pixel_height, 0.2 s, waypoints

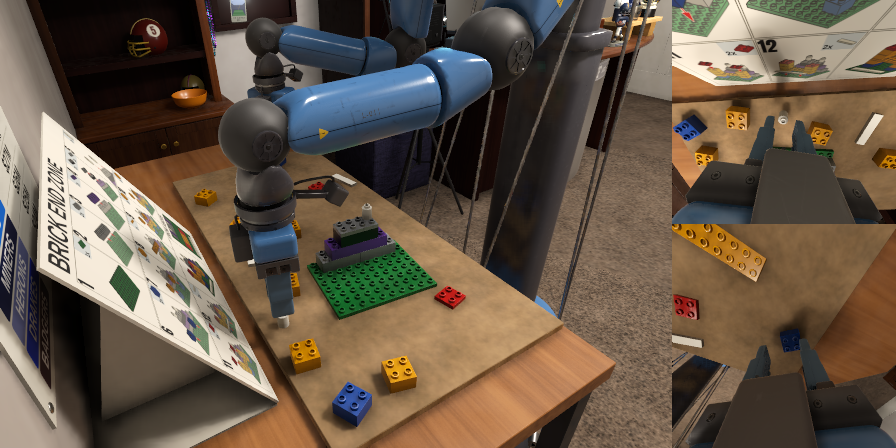R -150 374 948, 1 100 -1, -91 1 41, 43. L -90 385 431, 0 100 0, -27 0 96, 28. Base. Camera 446, -2 54 84, 100 4 0

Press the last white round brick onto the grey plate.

R275144062501500501500 L279297060500499500499 B500500500
